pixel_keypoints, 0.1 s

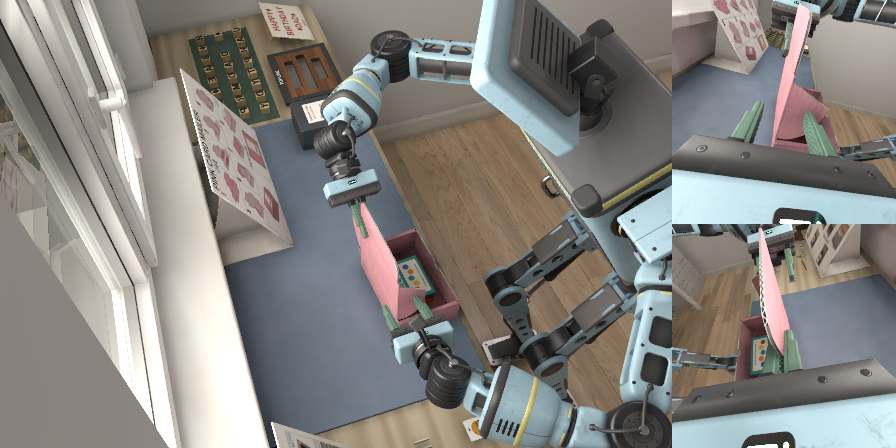R 66 16 1432, 33 94 -11, -94 31 -17, 3. L 132 165 1344, -30 -52 80, 94 -29 17, 55. Base. Camera 1326, -4 -62 -79

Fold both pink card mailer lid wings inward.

R511431500532508500525511500 L588667511578602509550615511 B500500500
